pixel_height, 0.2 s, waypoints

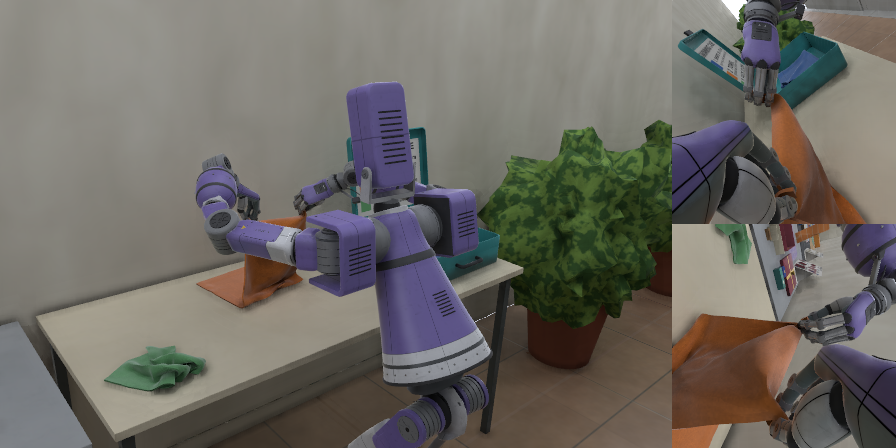R -95 631 1913, -44 71 55, -82 -6 -58, 0, tips 18 44 122, 23 57 126, 3 56 125, -12 51 121. L -266 630 1778, -5 100 7, -72 1 -69, 1, tips 16 -44 122, 21 -60 125, 4 -59 125, -13 -54 122. Base. Camera 922, 1 33 94, 100 -3 0

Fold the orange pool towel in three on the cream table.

R301208291t501524487i497481492m501490495r500500500 L246220293500500500499t502477488i498518493m500508496r500500500 B495500500
